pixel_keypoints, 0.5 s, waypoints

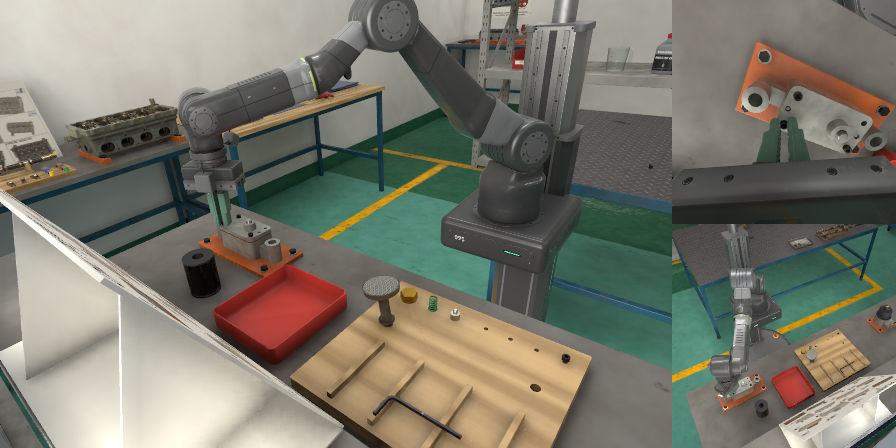R -235 -11 901, 7 89 46, 97 4 -23, 8. Base. Camera 465, -7 -88 -46

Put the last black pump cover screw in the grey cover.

R375406498377487500396488496 B500500500
